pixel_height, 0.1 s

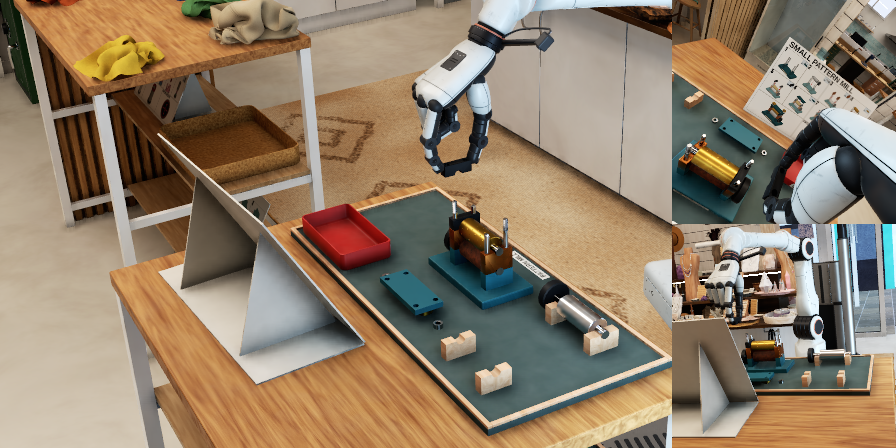R 141 792 1737, 0 100 -2, -90 0 -43, 28, tips 22 32 177, 21 99 178, 9 64 89, -14 61 80, -31 59 72. Camera 994, -4 46 89, 100 8 0

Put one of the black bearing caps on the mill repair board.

R441151191501500500484t502518496i502483496m500500500r500500499l501500500
